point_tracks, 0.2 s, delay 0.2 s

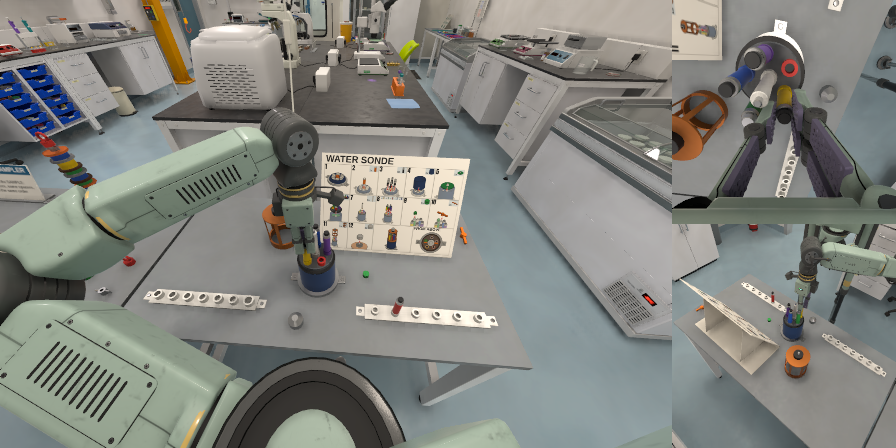R -71 43 511, 0 70 71, 10 71 -70, 16. Base. Camera 581, 0 -71 -71
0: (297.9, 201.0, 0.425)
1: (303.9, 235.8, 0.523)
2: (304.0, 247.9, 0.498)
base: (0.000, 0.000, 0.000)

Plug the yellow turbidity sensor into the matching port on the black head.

0: (298.7, 205.1, 0.434)
1: (304.4, 241.5, 0.525)
2: (304.4, 248.2, 0.511)
